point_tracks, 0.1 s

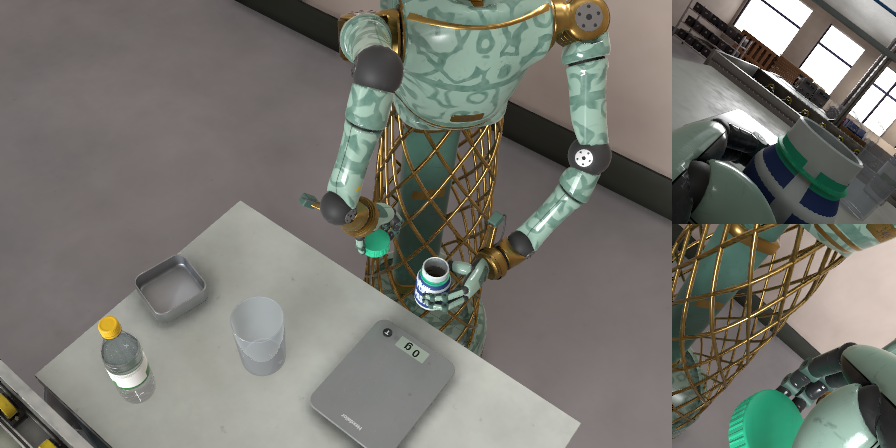R 69 29 1291, 0 63 78, 76 -51 41, 45, tips 13 9 105, 19 67 105, 3 67 105. L 169 107 1341, -99 1 12, 7 -76 64, 50, tips 13 -9 104, 18 -72 105, 4 -72 105. Camera 1182, -1 -63 -78
0: (377.1, 194.3, 1.198)
1: (360.7, 248.9, 1.278)
2: (387.7, 229.9, 1.304)
3: (0.013, 0.009, 0.105)
4: (0.019, 0.067, 0.105)
5: (0.003, 0.067, 0.105)
10: (494.3, 281.5, 1.326)
11: (427.3, 266.2, 1.364)
12: (427.6, 297.2, 1.319)
13: (0.013, -0.009, 0.104)
14: (0.018, -0.072, 0.105)
15: (0.004, -0.072, 0.105)

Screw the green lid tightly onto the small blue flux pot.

0: (405.8, 198.6, 1.185)
1: (392.6, 252.5, 1.267)
2: (410.2, 235.0, 1.290)
3: (0.016, 0.042, 0.096)
4: (0.017, 0.045, 0.100)
5: (0.003, 0.055, 0.102)
10: (494.3, 281.4, 1.326)
11: (427.2, 269.3, 1.358)
12: (427.5, 293.9, 1.323)
13: (0.016, -0.041, 0.096)
14: (0.017, -0.051, 0.102)
15: (0.004, -0.060, 0.103)
